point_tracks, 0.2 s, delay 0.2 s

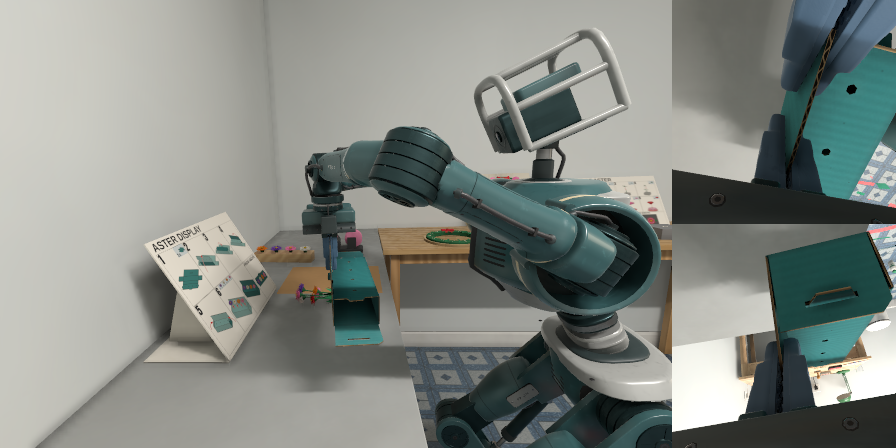R -13 60 783, 5 83 -56, 100 -4 3, 2. L -11 87 733, 5 98 19, 100 -6 2, 1. Base. Camera 416, -4 -98 -19
0: (327.9, 207.6, 0.850)
1: (324.8, 248.7, 0.783)
2: (334.3, 248.3, 0.783)
10: (327.2, 208.8, 0.710)
11: (335.0, 262.4, 0.733)
12: (325.3, 262.9, 0.733)
base: (0.000, 0.000, 0.000)

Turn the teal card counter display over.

0: (328.5, 207.6, 0.850)
1: (326.1, 248.7, 0.783)
2: (334.6, 248.3, 0.783)
10: (326.4, 208.9, 0.710)
11: (341.7, 262.1, 0.734)
12: (316.6, 263.5, 0.732)
